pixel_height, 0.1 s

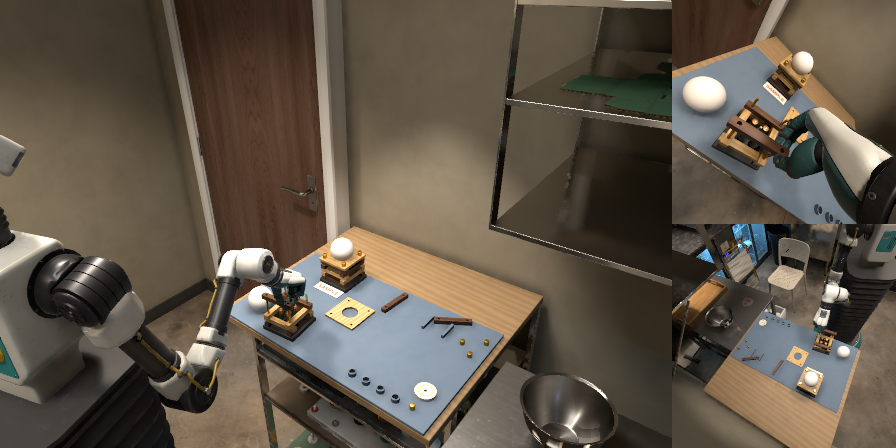R -171 851 1100, 2 100 0, 56 -1 83, 12, tips 15 33 124, 24 60 125, 6 60 126, -10 43 56, -22 42 51. Base. Camera 983, -2 48 87, 100 5 0

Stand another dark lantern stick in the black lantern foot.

R287303128499500499488t501511497i499495499m499494497r500500500l501500501 B500500500
